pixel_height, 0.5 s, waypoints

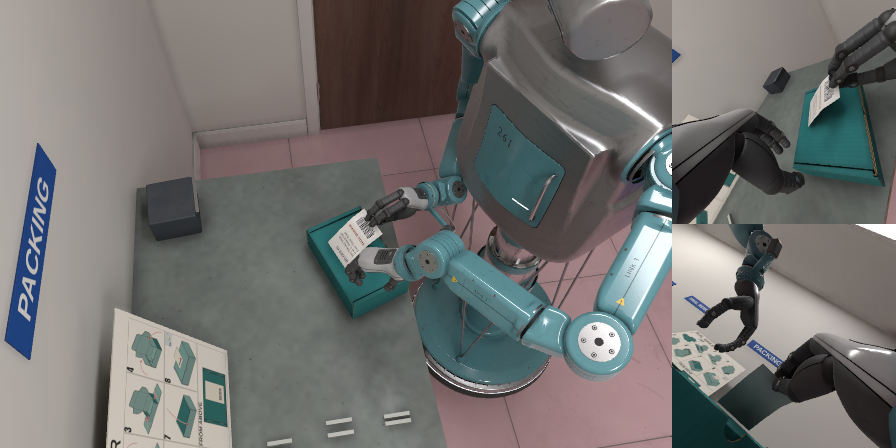R 60 1081 716, -86 24 -44, -18 -97 -18, 0, tips 16 44 123, 22 53 125, 5 53 125. L 57 1073 567, -5 100 -1, 93 4 -37, 41, tips 15 -19 125, 21 -75 125, 4 -75 125. Base. Camera 1211, -2 84 55, 100 2 0

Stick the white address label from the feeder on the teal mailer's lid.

R366223130t504531483i497478489m500486492 L374280138500500500501t500500500i500501500m500500500 B500500500
